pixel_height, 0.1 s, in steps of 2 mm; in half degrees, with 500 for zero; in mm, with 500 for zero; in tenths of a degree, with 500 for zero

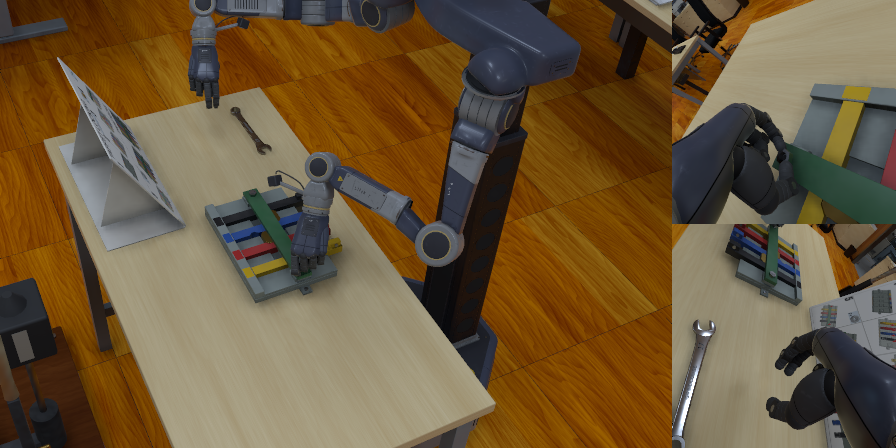R -252 1335 1846, 0 100 0, 10 0 -99, 35, tips 14 22 124, 24 71 125, 7 71 126, -10 40 66, -22 39 59. L -3 1413 1325, 0 100 0, 21 0 98, 5, tips 17 -32 107, 19 -60 108, 6 -45 63, -10 -43 55, -22 -42 51. Base. Camera 2307, 4 69 72, 100 -5 0

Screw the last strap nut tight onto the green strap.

R211097486500500500499t500500500i500499500r500500500l501501499 L300268447500512500495t500496498i501508496m500500500r500500500l500500500 B500500500
